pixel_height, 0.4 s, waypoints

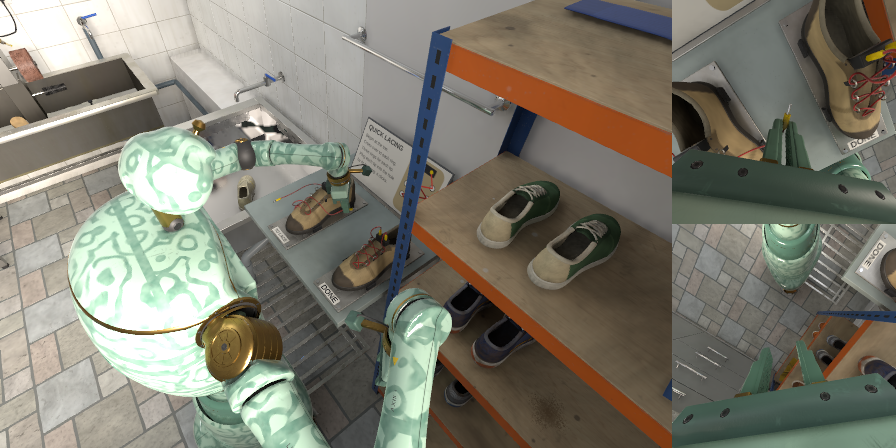R 75 687 246, -17 99 2, 14 0 99, 34. L 18 828 813, 16 99 -1, -9 0 -100, 7. Base. Camera 974, -1 74 67, 100 2 0

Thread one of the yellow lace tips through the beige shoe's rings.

R381368288500500500500 L344191237496503482493 B500500500
